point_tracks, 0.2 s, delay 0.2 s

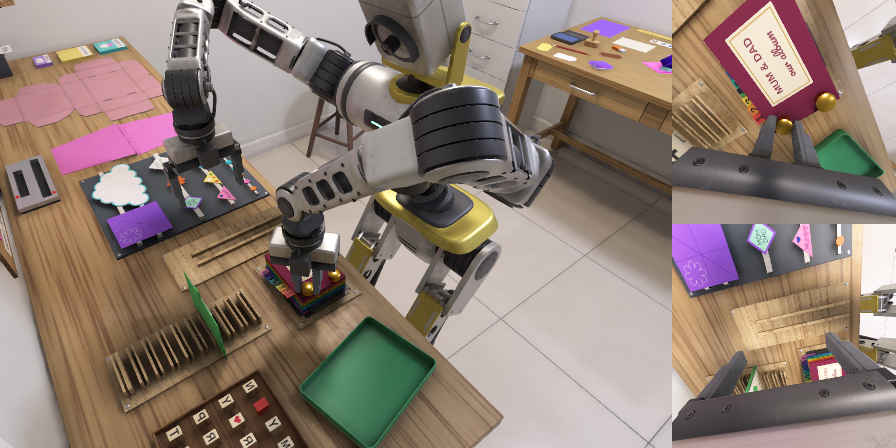R -243 -68 865, 1 73 68, 81 -40 43, 110. L -52 112 810, 0 73 68, 99 11 -13, 23. Base. Camera 697, 0 -73 -68
0: (196.5, 134.6, 0.783)
1: (178.0, 200.9, 0.837)
2: (240.1, 176.2, 0.893)
10: (303.3, 237.9, 0.728)
11: (318.3, 286.2, 0.807)
12: (295.2, 283.1, 0.813)
base: (0.000, 0.000, 0.000)

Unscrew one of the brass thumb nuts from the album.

0: (196.5, 134.7, 0.784)
1: (178.0, 201.0, 0.837)
2: (240.1, 176.2, 0.893)
10: (303.4, 237.9, 0.728)
11: (315.9, 281.0, 0.816)
12: (297.4, 288.4, 0.804)
